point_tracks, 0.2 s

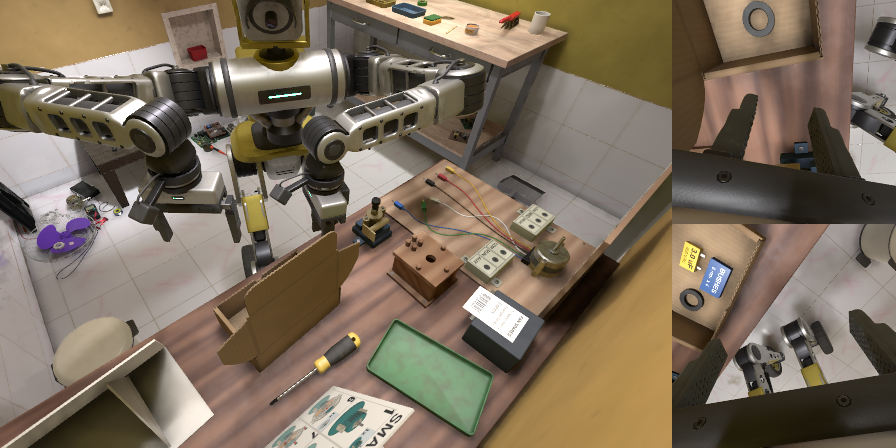R -233 17 610, -1 68 73, -100 -2 0, 110. L -28 22 697, -5 74 67, -35 -64 68, 47. Base. Camera 647, 2 -68 -73
0: (179.3, 179.3, 0.523)
1: (238.3, 233.5, 0.611)
2: (163.1, 232.2, 0.610)
10: (322.6, 184.6, 0.616)
11: (315.5, 223.0, 0.719)
12: (326.5, 245.5, 0.674)
base: (0.000, 0.000, 0.000)

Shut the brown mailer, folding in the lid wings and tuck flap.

0: (179.4, 179.0, 0.523)
1: (238.3, 233.3, 0.611)
2: (163.1, 232.1, 0.610)
10: (322.3, 184.6, 0.616)
11: (315.3, 222.9, 0.720)
12: (326.3, 245.6, 0.674)
base: (0.000, 0.000, -0.001)
